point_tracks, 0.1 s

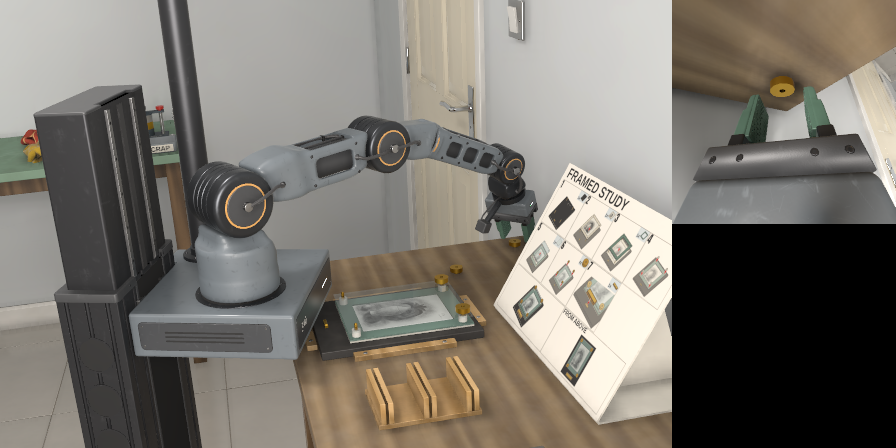R 402 16 1918, 29 76 59, -81 -14 57, 46. Base. Camera 711, -8 -94 -33
0: (506.8, 188.0, 1.848)
1: (530.1, 232.5, 1.899)
2: (502.5, 228.2, 1.937)
base: (0.000, 0.000, 0.000)

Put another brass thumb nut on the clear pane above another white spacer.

0: (506.5, 194.0, 1.853)
1: (529.8, 238.2, 1.904)
2: (502.2, 233.8, 1.942)
